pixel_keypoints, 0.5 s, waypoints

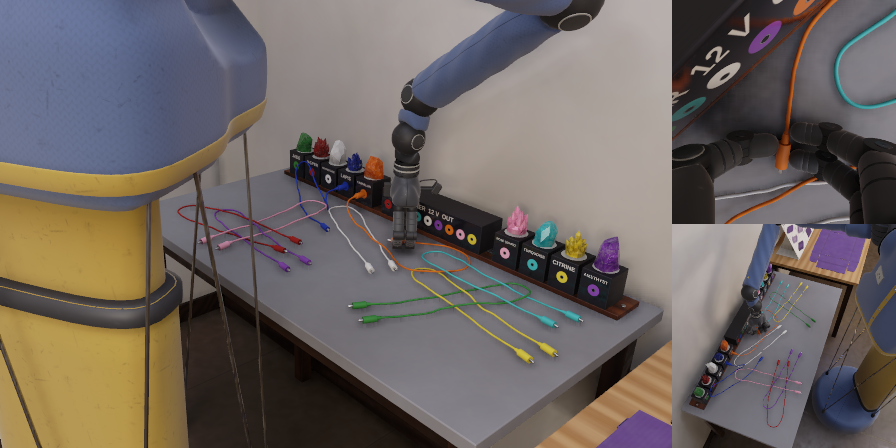R 159 45 1678, -2 91 41, -2 41 -91, 10, tips 0 -17 159, 15 15 160, -15 16 160. Base. Camera 723, 2 -91 -41

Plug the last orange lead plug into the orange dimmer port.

R567459500564523498565530502t500499500i500492500m500500500 B500500500
